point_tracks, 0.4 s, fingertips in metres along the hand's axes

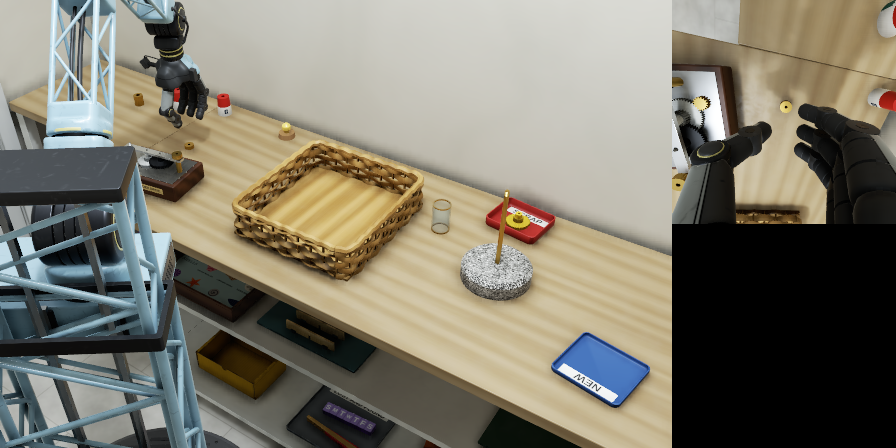R -406 -292 2014, 3 74 67, 46 -60 65, 33, tips 0 -29 176, 30 27 178, 0 27 178, -30 27 178. Base. Camera 1887, -2 -80 -60
0: (175.0, 74.3, 1.934)
1: (176.7, 118.8, 1.996)
2: (188.4, 108.6, 2.031)
3 thumb: (0.000, -0.029, 0.176)
4 index: (0.030, 0.027, 0.178)
5 middle: (0.000, 0.027, 0.178)
6 ring: (-0.030, 0.027, 0.178)
base: (0.000, 0.000, 0.000)

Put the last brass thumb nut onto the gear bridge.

0: (180.0, 94.5, 1.996)
1: (180.7, 138.4, 2.050)
2: (192.0, 129.3, 2.087)
4 index: (0.030, 0.026, 0.178)
6 ring: (-0.030, 0.027, 0.177)
